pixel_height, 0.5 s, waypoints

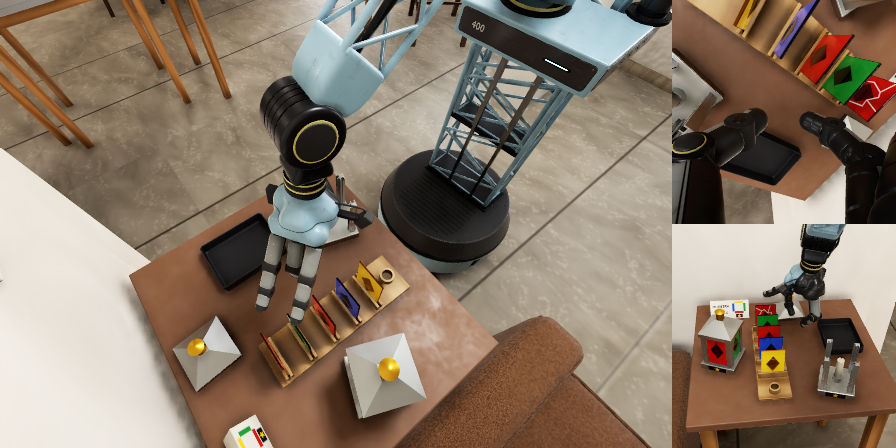R -58 537 244, -5 99 -16, -35 -17 -92, 32, tips 0 -29 176, 30 120 161, 0 26 178, -30 121 161. Camera 718, -2 87 50, 100 2 0

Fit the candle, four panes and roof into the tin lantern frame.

R292325158493561477501t500499500i500504496m500500500r500501498
